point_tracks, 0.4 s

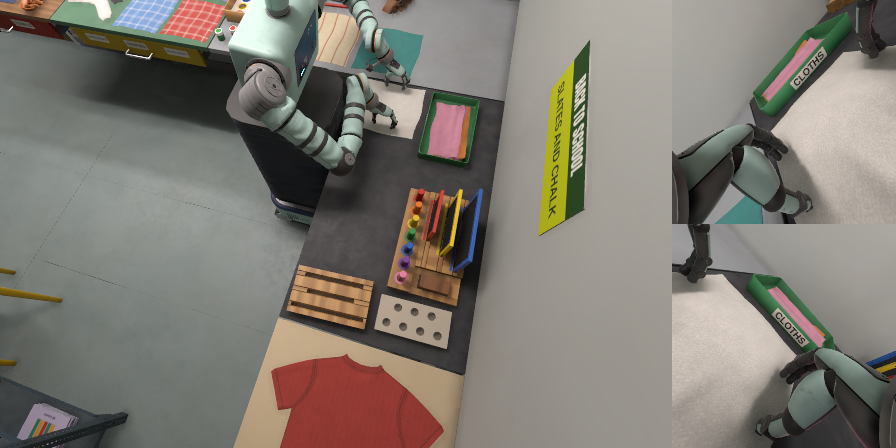R 184 -393 1235, 7 36 93, 95 26 -18, 56, tips 12 5 104, 18 73 106, 3 74 105. L 243 -566 1298, 7 36 93, -95 -26 17, 56, tips 12 -5 105, 17 -73 105, 3 -73 105. Base. Camera 1049, -6 -35 -93
0: (384.6, 100.1, 1.123)
1: (372.9, 120.1, 1.242)
2: (391.9, 124.2, 1.228)
3: (0.012, 0.005, 0.104)
4: (0.018, 0.073, 0.106)
5: (0.003, 0.074, 0.105)
10: (397.8, 60.1, 1.186)
11: (385.4, 83.0, 1.305)
12: (403.5, 86.5, 1.291)
13: (0.012, -0.005, 0.105)
14: (0.017, -0.073, 0.105)
15: (0.003, -0.073, 0.105)
base: (0.000, 0.000, 0.000)

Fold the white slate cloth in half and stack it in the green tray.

0: (383.9, 101.8, 1.132)
1: (372.3, 121.6, 1.251)
2: (391.1, 125.6, 1.238)
3: (0.013, 0.005, 0.104)
4: (0.018, 0.073, 0.105)
5: (0.003, 0.073, 0.105)
10: (397.1, 62.2, 1.195)
11: (384.8, 84.6, 1.314)
12: (402.8, 88.2, 1.301)
